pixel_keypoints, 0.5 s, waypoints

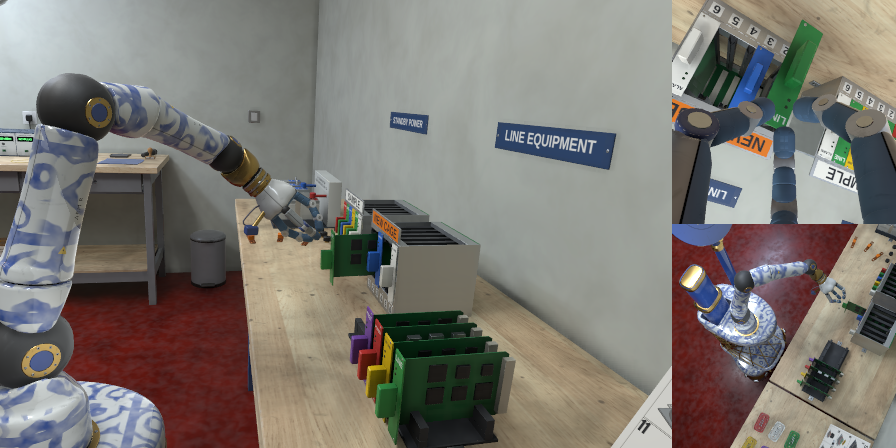R -50 18 1045, 69 63 34, -23 -25 94, 17, tips 0 -17 146, 14 8 147, -15 9 147. Base. Camera 432, 5 -97 -25

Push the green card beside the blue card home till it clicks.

R431495510473551507470542512i500500500m501500500 B500500500
